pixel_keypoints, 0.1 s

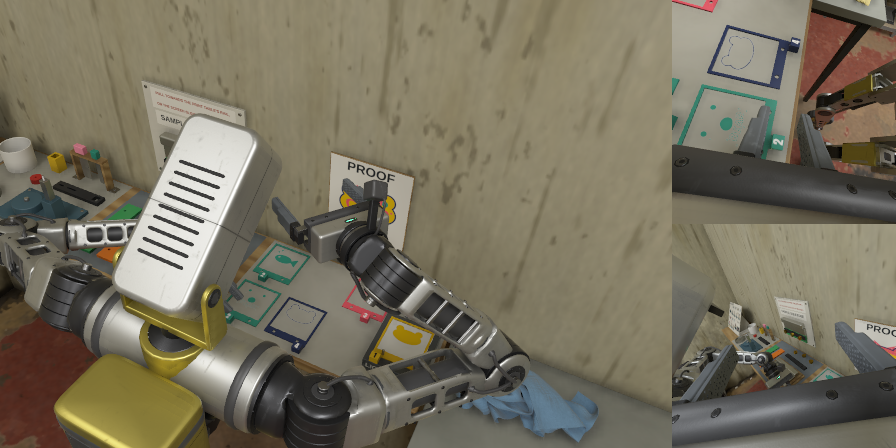R -33 -41 863, -49 -52 70, 87 -27 41, 110. L -231 172 1266, 61 76 23, -44 56 -70, 32. Camera 1026, 4 -76 -64

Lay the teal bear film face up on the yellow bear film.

R518522500 L351554509379625510393602509
